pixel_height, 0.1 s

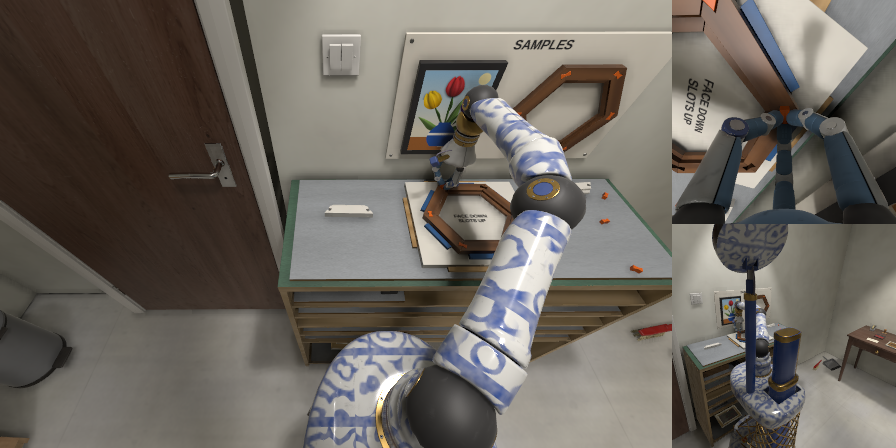R 329 597 629, -1 100 -1, 1 1 100, 5, tips 0 -10 146, 10 6 146, -8 5 146. Base. Head 0 52. Camera 662, 0 78 62, 100 0 0

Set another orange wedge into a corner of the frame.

R445182063500500500502t500498500i501501500m499501500 B500500500 E499500
